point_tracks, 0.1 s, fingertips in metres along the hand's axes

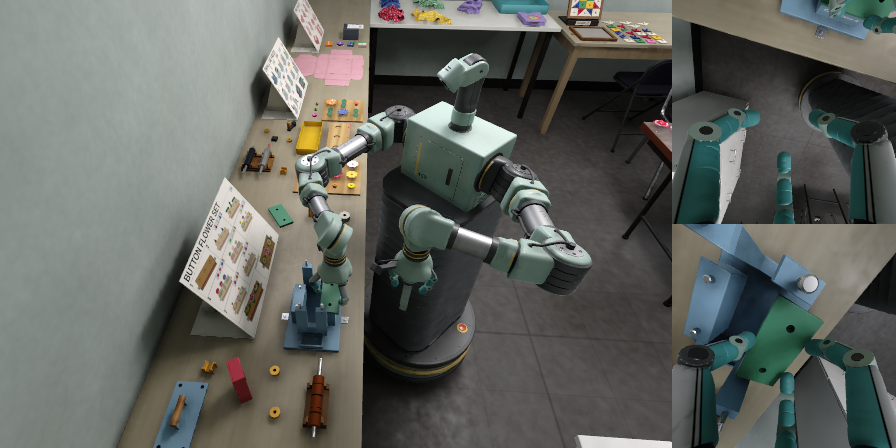R -3 199 1147, 0 71 70, 100 4 -4, 58, tips 0 -44 147, 27 20 146, -26 20 146. L 180 172 996, 0 71 70, -66 -53 54, 63, tips 0 40 146, 34 -20 147, -34 -20 147. Base. Camera 1056, 0 -71 -70
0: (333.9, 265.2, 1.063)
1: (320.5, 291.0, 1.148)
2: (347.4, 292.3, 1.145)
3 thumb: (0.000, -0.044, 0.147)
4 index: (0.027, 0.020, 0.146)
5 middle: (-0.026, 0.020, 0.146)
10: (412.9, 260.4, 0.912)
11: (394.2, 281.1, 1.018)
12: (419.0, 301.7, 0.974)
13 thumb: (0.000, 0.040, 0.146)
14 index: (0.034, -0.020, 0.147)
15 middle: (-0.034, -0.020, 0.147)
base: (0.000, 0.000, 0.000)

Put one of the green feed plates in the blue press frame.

0: (332.7, 264.9, 1.062)
1: (323.0, 291.2, 1.147)
2: (344.6, 292.0, 1.144)
3 thumb: (0.000, -0.029, 0.144)
4 index: (0.022, 0.005, 0.142)
5 middle: (-0.027, 0.012, 0.145)
10: (412.9, 260.4, 0.912)
11: (394.1, 281.1, 1.018)
12: (419.1, 301.7, 0.973)
14 index: (0.035, -0.020, 0.146)
15 middle: (-0.035, -0.020, 0.146)
